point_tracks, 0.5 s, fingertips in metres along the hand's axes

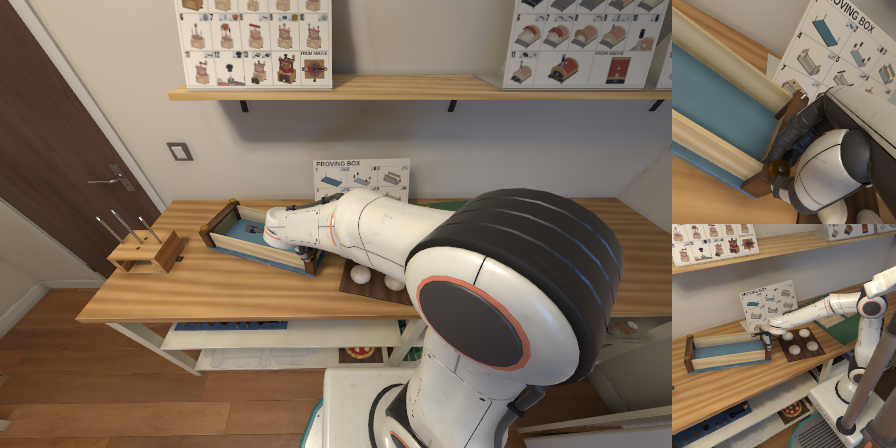R -96 99 775, 0 72 70, 29 -67 69, 17, tips 15 46 176, 34 82 177, 9 87 178, -14 57 86, -30 58 77. Base. Head 0 44. Camera 1615, 0 -72 -69
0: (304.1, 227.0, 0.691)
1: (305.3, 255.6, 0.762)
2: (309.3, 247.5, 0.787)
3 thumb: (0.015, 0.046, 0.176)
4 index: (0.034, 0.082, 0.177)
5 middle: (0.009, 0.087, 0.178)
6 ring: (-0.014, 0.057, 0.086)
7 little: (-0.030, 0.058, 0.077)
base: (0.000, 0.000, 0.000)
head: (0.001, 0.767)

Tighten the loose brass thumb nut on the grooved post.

0: (304.5, 226.8, 0.692)
1: (305.6, 252.8, 0.771)
2: (310.4, 249.7, 0.780)
3 thumb: (0.031, 0.080, 0.163)
4 index: (0.031, 0.069, 0.173)
5 middle: (0.008, 0.069, 0.169)
6 ring: (-0.015, 0.060, 0.080)
7 little: (-0.030, 0.059, 0.073)
